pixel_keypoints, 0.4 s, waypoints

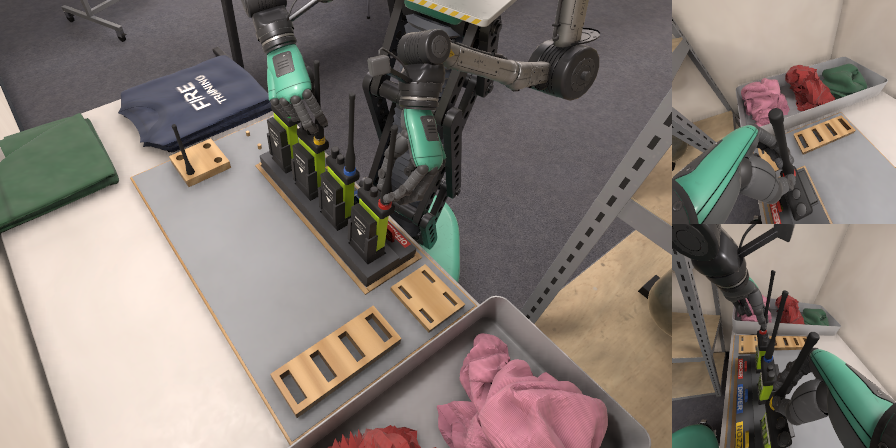R -33 -192 837, 36 58 73, 5 77 -64, 7, tips 16 35 124, 24 55 125, 6 59 125, -10 43 56, -22 42 51. L 87 -56 747, -46 64 61, -54 -75 38, 12, tips 14 -33 124, 24 -59 125, 6 -60 125, -10 -40 64, -21 -39 58. Base. Camera 786, 0 -62 -79

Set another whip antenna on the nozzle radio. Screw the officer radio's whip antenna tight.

R461250525485341498479349506t502517494i498492498m500491496r500500500l500500500 L596387471550443497551458500t502487496i499508498m500506497r500500495l501499497 B500500500
